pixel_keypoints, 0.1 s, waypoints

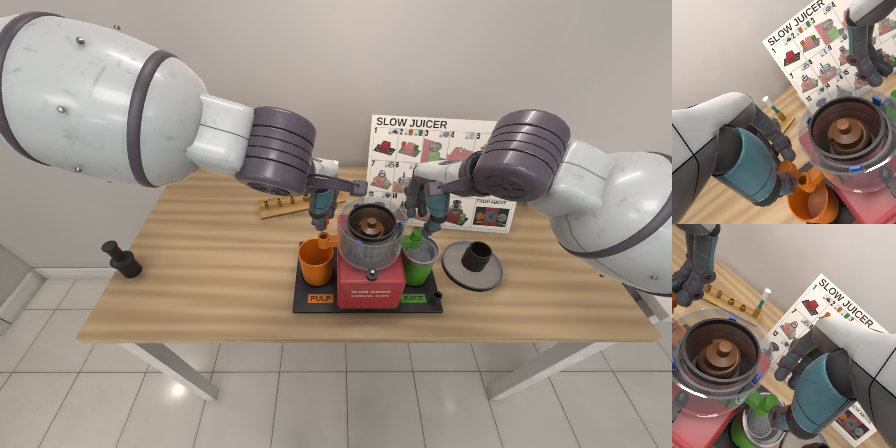R 175 -11 582, -1 68 74, -18 -73 66, 33, tips 21 31 153, 34 84 154, 9 84 154. L -28 -14 573, 0 67 74, -18 73 -66, 11, tips 22 -42 153, 34 -76 154, 9 -72 155. Base. Head 0 48. Camera 641, 0 -67 -74

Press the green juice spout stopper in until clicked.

R601419498591507495580475502t500500500i500500500m500501499 L483421514484497518487488505t501493498i498505498m500504499 B500500500 E501495
